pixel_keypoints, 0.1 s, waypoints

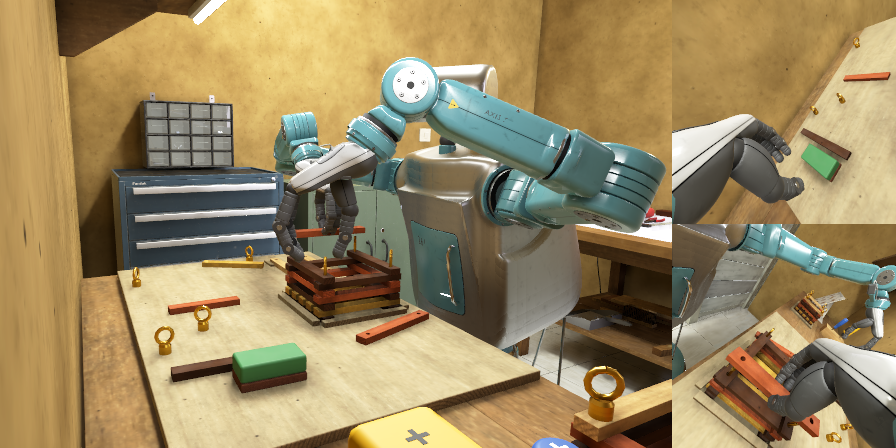R -19 6 1001, -1 98 17, 46 16 -87, 17, tips 15 31 124, 21 63 125, 4 63 125. L -22 31 628, -2 98 18, 99 0 13, 36, tips 15 -21 124, 21 -72 125, 4 -72 126. Base. Camera 338, 1 -98 -18

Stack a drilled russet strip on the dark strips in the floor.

R489417502487504495492507508t500512496i500492498m500496499 L483394500501534500462536500t500500500i500501500 B500500500
